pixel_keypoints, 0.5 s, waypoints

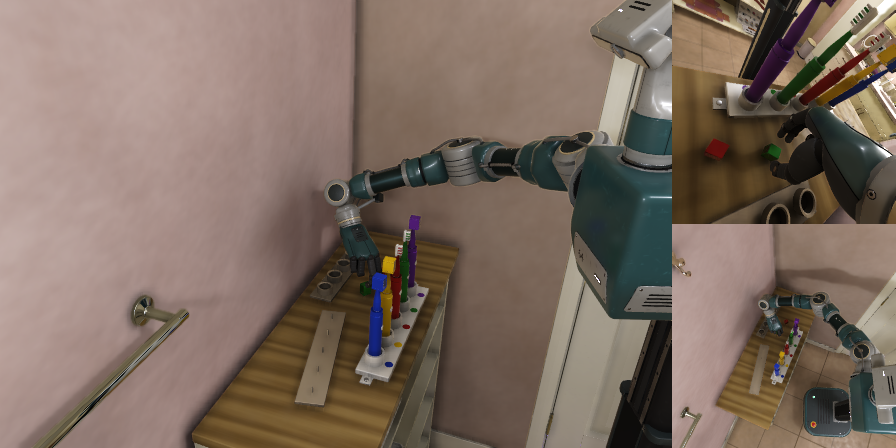R 75 134 1459, 0 89 46, 49 41 -77, 38, tips 15 20 124, 24 73 126, 6 73 126, -10 41 66, -21 39 59. Base. Camera 1703, 1 -89 -46

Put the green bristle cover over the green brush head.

R530527507524581505533595509t500502500i500498499m500498499r500500499l500500500 B500500500
